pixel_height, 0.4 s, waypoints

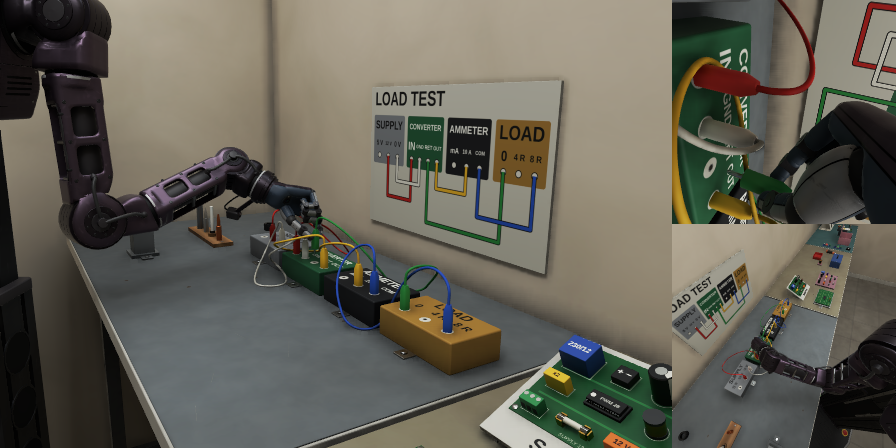R -39 238 1002, 50 60 -63, 78 0 62, 2, tips 14 29 104, 14 49 105, 6 38 53, -8 36 47, -18 35 43. Base. Camera 337, 0 21 98, 100 0 0

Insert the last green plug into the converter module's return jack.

R312238089494500493498t501510497i502488495m500500500r500500501l500500500 B500500500
